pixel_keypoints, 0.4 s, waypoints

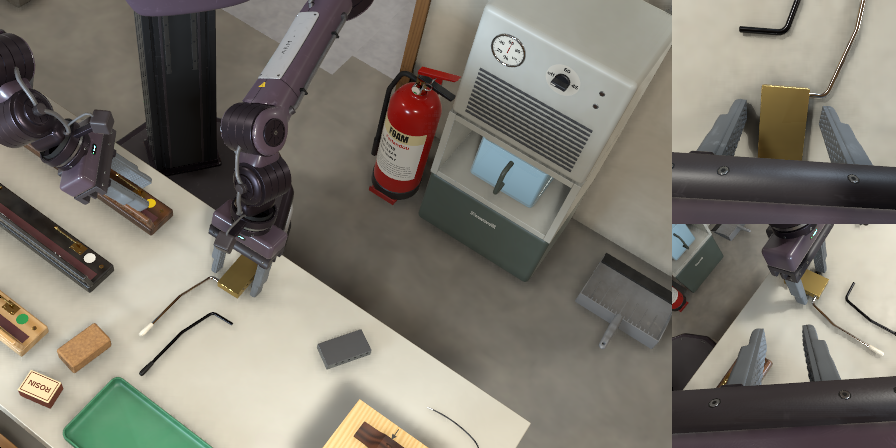R -289 -48 1270, 60 43 67, 2 83 -56, 32. L -158 84 1381, -25 72 65, -84 -50 23, 66. Camera 1208, 11 -57 -82

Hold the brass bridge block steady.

R240390500 L417489496
